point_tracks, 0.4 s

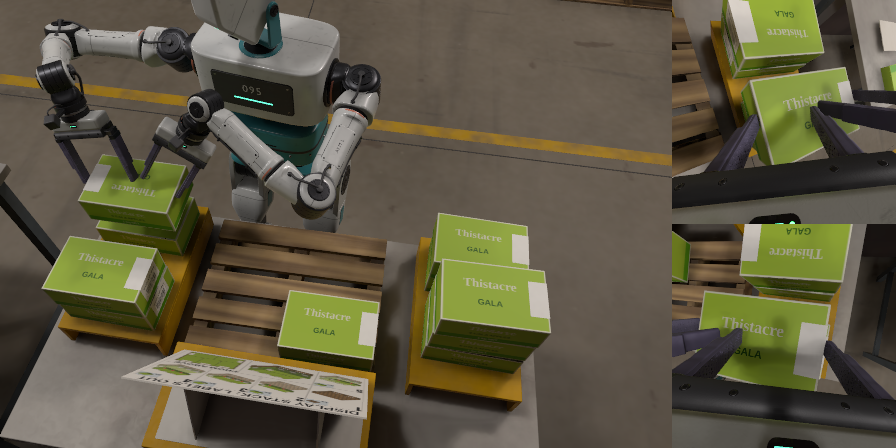R -560 -117 1290, 18 78 60, -96 1 28, 128. L -421 -101 1273, -55 59 59, -83 -48 -29, 81. Base. Camera 2068, 1 -57 -82
0: (84.9, 132.5, 1.217)
1: (133.4, 174.3, 1.269)
2: (83.1, 176.4, 1.310)
10: (180.5, 148.3, 1.202)
11: (142.6, 170.9, 1.259)
12: (181.0, 191.9, 1.288)
base: (0.000, 0.000, 0.000)

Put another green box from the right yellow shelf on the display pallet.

0: (98.8, 143.8, 1.150)
1: (151.2, 185.7, 1.197)
2: (99.1, 191.0, 1.242)
10: (196.3, 159.1, 1.138)
11: (153.2, 180.4, 1.189)
12: (190.9, 203.0, 1.222)
